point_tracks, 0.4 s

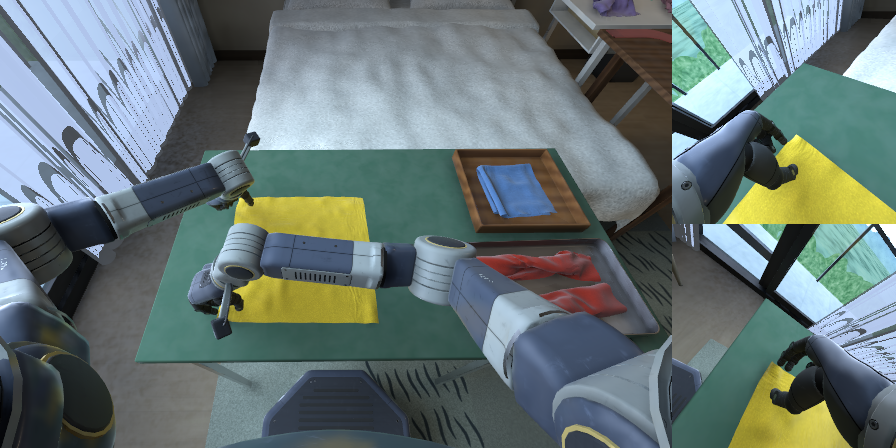R -228 171 623, 10 55 83, -99 2 11, 35, tips 15 22 124, 24 72 125, 6 72 125, -10 40 66, -22 39 60. L -245 -62 782, 22 36 91, 91 27 -33, 21, tips 15 -22 124, 16 -72 125, 6 -44 74, -10 -41 65, -21 -39 60. Base. Head 0 57. Camera 1462, 0 -56 -83
0: (197.5, 283.2, 0.524)
1: (238.0, 305.8, 0.620)
2: (212.5, 305.5, 0.626)
3: (0.015, 0.022, 0.124)
4: (0.024, 0.072, 0.125)
5: (0.006, 0.072, 0.125)
6: (-0.010, 0.040, 0.066)
7: (-0.022, 0.039, 0.060)
10: (213.6, 176.1, 0.673)
11: (247.0, 201.0, 0.776)
12: (234.5, 197.2, 0.789)
13: (0.015, -0.022, 0.124)
14: (0.016, -0.072, 0.125)
15: (0.006, -0.044, 0.074)
16: (-0.010, -0.041, 0.065)
17: (-0.021, -0.039, 0.060)
base: (0.000, 0.000, 0.000)
head: (-0.001, 0.999)

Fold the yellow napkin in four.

0: (222.4, 280.4, 0.515)
1: (257.6, 303.5, 0.613)
2: (231.0, 303.7, 0.617)
7: (-0.021, 0.039, 0.060)
10: (235.5, 172.3, 0.664)
11: (264.0, 195.3, 0.772)
12: (249.7, 192.4, 0.781)
14: (0.015, -0.072, 0.125)
16: (-0.010, -0.041, 0.066)
